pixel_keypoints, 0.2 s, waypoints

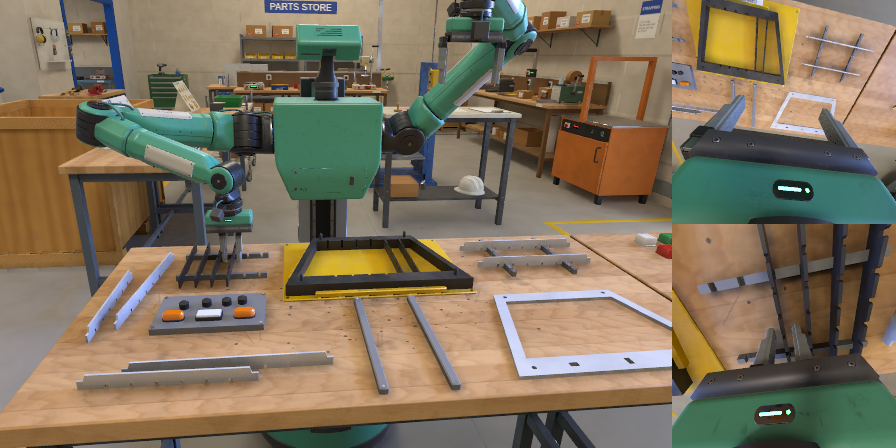R -267 83 1193, -1 94 34, -99 3 -10, 24. L 291 -320 1018, -1 94 34, 99 -3 10, 110. Base. Camera 509, 1 -94 -34

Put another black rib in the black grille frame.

R393481500400546499392547501 L637193500 B500500500
